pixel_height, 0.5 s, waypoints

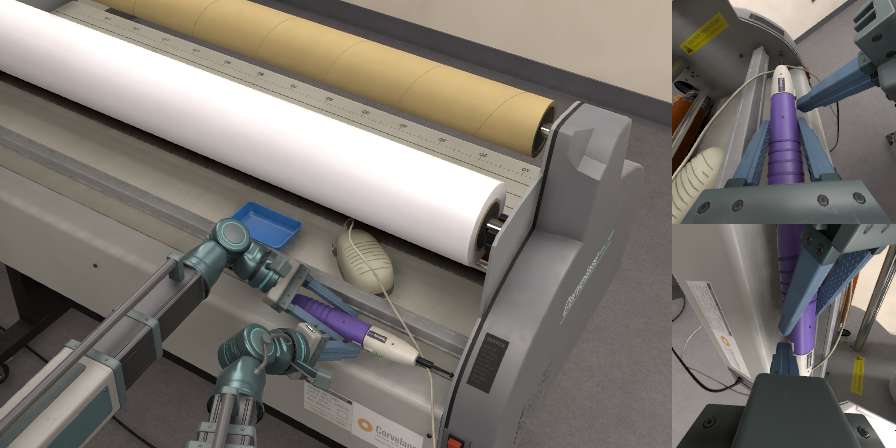R 58 1103 1000, 65 55 53, 42 -84 35, 0. L 45 1095 1048, 82 51 -26, -48 35 -81, 39. Camera 1145, 2 64 77, 100 -3 0

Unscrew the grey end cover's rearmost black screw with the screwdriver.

R353347044500501500501 L346326053497499499461
